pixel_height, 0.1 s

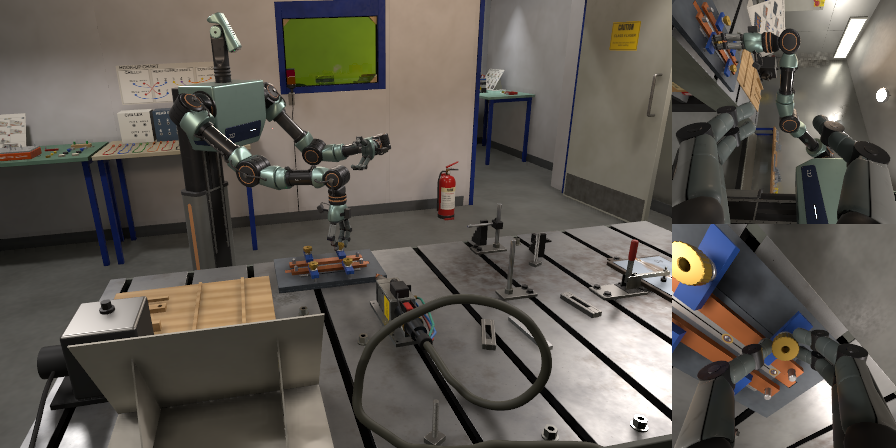R -12 640 1561, 0 100 0, 53 0 85, 21, tips 0 -20 145, 12 18 146, -12 19 146. L 60 413 1906, -52 4 -86, -8 -100 0, 64, tips 0 41 146, 12 -40 147, -12 -40 147. Base. Camera 707, -1 34 94, 100 4 0

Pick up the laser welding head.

R338243068500556500484t500522490i500484494m500481493 L354155295500500500499t500499500i500500500m500500500 B500500500
